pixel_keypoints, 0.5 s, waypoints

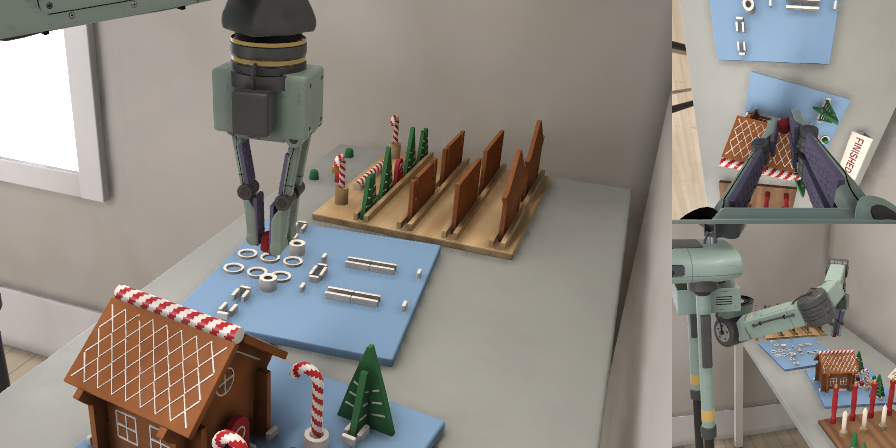R -61 2 695, -3 92 40, 97 13 -22, 13. Base. Camera 474, 3 -91 -40

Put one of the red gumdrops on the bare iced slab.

R442260716430416702454420705 B500500500
